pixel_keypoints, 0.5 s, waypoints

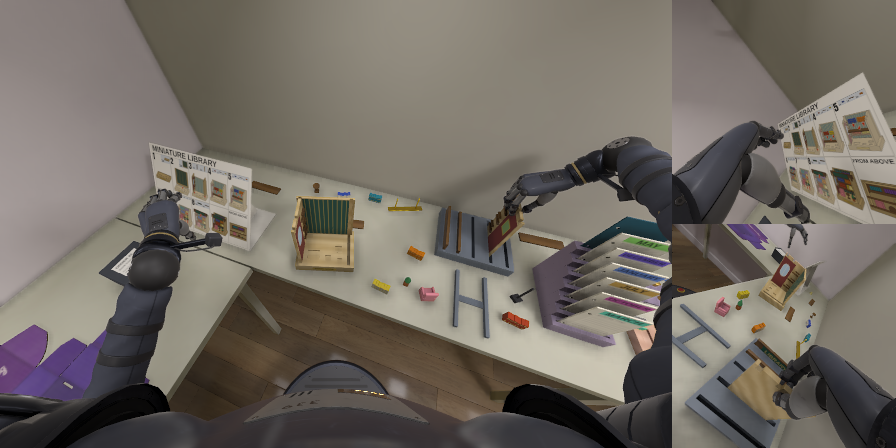R 517 -37 642, 0 61 79, -98 -17 13, 3, tips 15 37 124, 21 56 126, 4 54 125, -12 51 122, -28 51 109. L -397 -19 585, -27 1 96, 32 94 8, 96, tips 15 12 123, 21 -106 124, 4 -106 125, -13 -107 122, -28 -104 102. Base. Head 0 52. Camera 664, 0 -62 -79

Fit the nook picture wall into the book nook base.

R721413445689466454684465452t502521492i499488496m500496498r501495498l500500500 B500500500
